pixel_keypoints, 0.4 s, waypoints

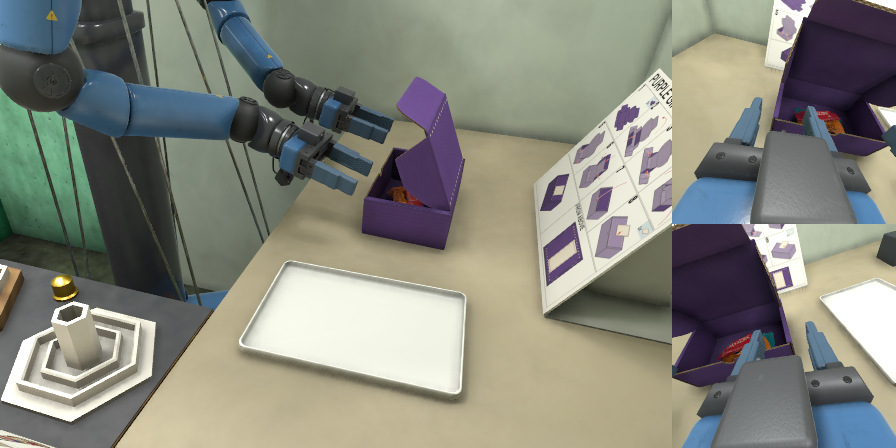R 35 -81 830, 88 45 -16, -41 52 -75, 60. L 95 -190 997, 92 38 -7, -26 49 -83, 60. Base. Camera 483, 4 -84 -54

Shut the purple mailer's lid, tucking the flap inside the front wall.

R476343439535418451502447456 L491274445537343483540322485 B500500500
